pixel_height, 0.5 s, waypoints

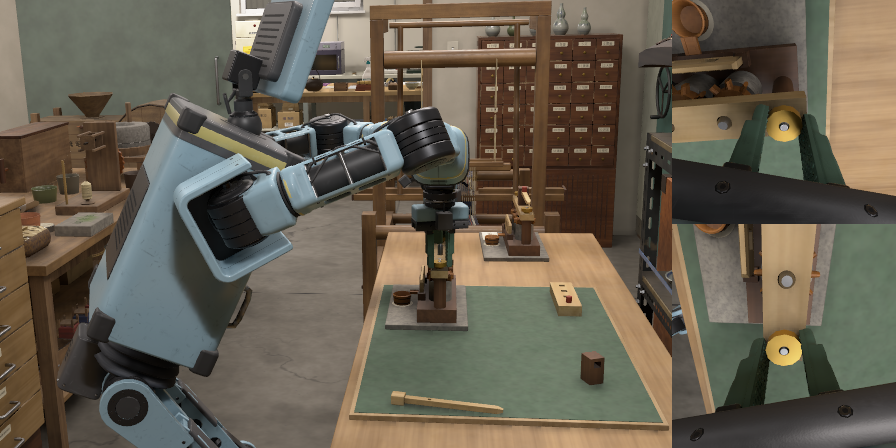R 206 516 1753, 0 100 -1, 99 0 14, 28. L 233 518 1961, 1 100 1, 42 -1 91, 28. Base. Camera 671, -1 24 97, 100 3 0

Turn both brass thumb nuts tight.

R439260155500500500510 L440235153501500499515 B500500500
